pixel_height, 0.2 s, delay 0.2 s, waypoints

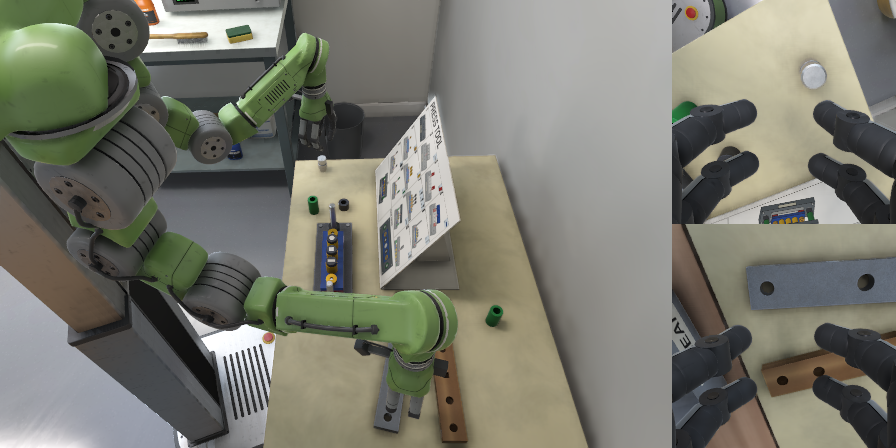R 83 777 265, 0 100 0, 27 0 96, 37, tips 18 -27 147, 18 26 147, -18 26 147, -18 -26 146. L -86 777 945, 0 100 0, 49 0 87, 33, tips 19 25 147, 18 -24 146, -18 -24 147, -18 24 146. Base. Camera 927, -4 77 64, 100 5 0

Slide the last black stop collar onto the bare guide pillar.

R406387150500500500501t500500500i500500500m500500500r500500500 L324150131498515499508t500504500i500496501m500496500r500504501 B501500500
